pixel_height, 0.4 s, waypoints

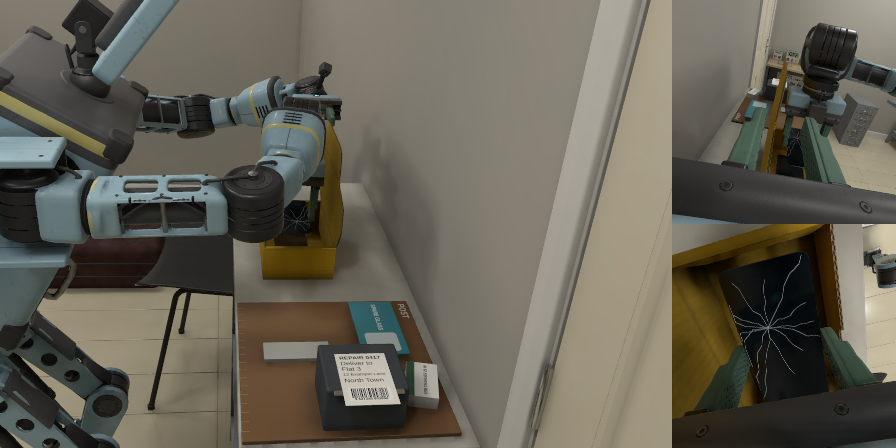R -41 617 1314, -2 100 1, -99 -2 -12, 67. L 6 476 1509, 14 0 -99, -99 0 -14, 34. Base. Camera 717, 3 43 90, 100 -8 0

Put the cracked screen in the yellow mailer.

R292216087500498500497 L321119242 B500500500
